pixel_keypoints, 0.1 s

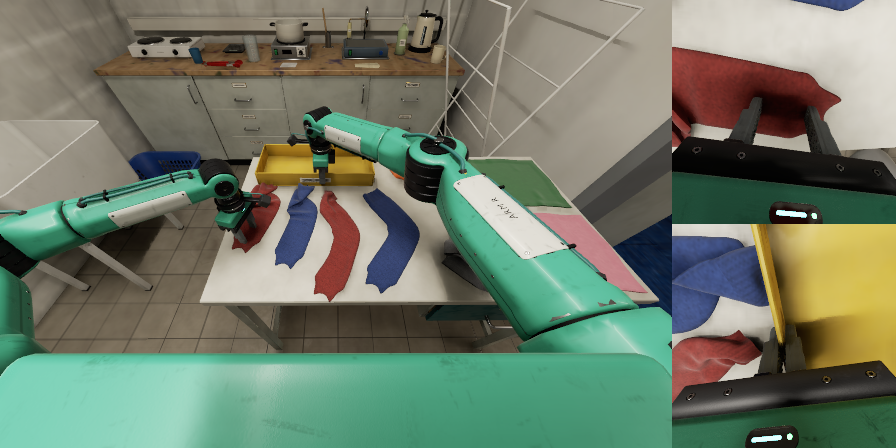R -49 -161 803, -1 62 79, -1 -79 62, 5. L -267 24 678, 0 61 79, -26 76 -59, 50. Base. Head 0 52. Camera 1425, 0 -62 -79

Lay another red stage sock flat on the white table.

R484390505485435509486431501 L397470501 B500500500 E500500
